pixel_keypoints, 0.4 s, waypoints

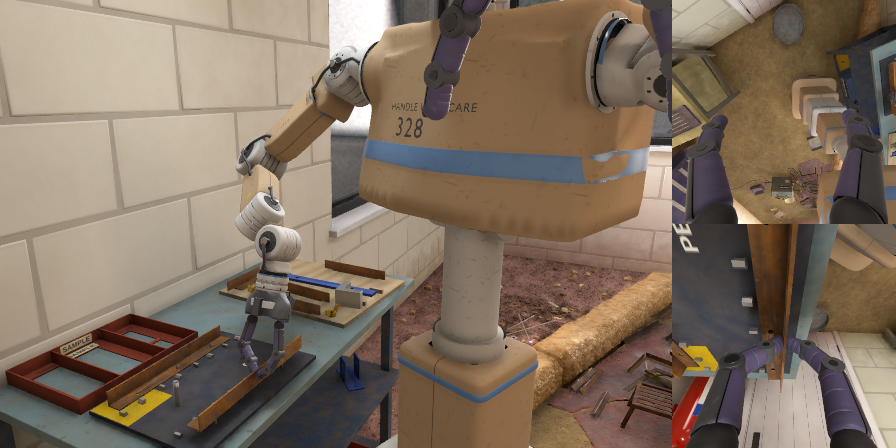R -144 269 924, -15 99 -7, 89 10 -45, 0, tips 0 -6 145, 0 7 146. L 116 -72 288, 1 97 25, -64 -18 75, 126, tips 0 75 146, 0 -74 147. Base. Camera 1391, -1 -97 -25

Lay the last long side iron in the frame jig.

R432622503417718503426721503t500527482i500459467 L720073500 B500500500
